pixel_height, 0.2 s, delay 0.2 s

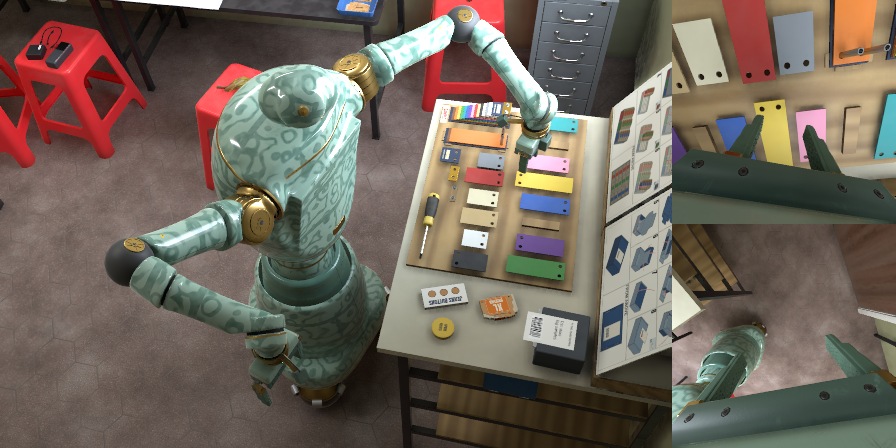R -254 1473 652, 0 100 0, -52 0 -86, 110. L 368 1625 1317, -1 100 1, 57 0 82, 56. Base. Camera 1701, -8 82 57, 100 9 0

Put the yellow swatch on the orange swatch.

R281376228 L534172054500460499499 B500500500
